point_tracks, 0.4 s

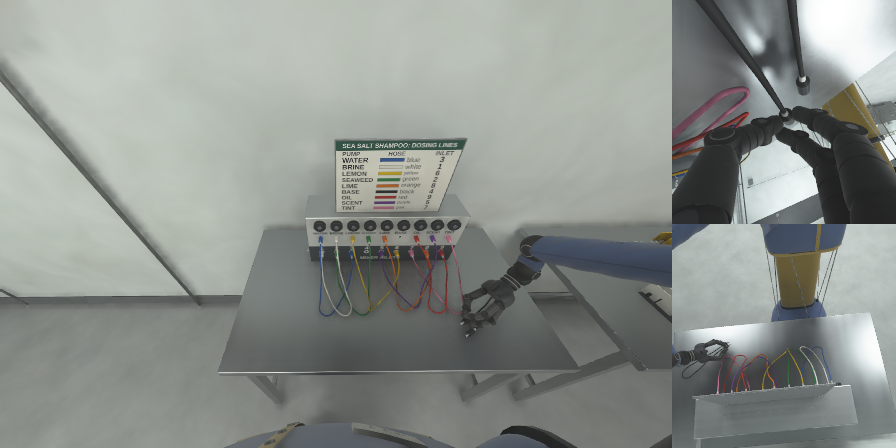R 500 346 845, -70 69 15, 23 42 -88, 0, tips 0 -12 175, 15 19 179, -15 -1 175. Base. Camera 1744, -1 -73 -68
0: (493.4, 294.3, 0.827)
1: (465.7, 312.8, 0.854)
2: (469.7, 316.9, 0.836)
3: (0.000, -0.012, 0.175)
4: (0.015, 0.019, 0.179)
5: (-0.015, -0.001, 0.175)
base: (0.000, 0.000, 0.000)

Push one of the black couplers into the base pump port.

0: (492.7, 293.9, 0.823)
1: (464.8, 312.3, 0.850)
2: (468.7, 316.5, 0.832)
3: (0.000, -0.003, 0.172)
4: (0.015, 0.007, 0.174)
5: (-0.015, -0.003, 0.174)
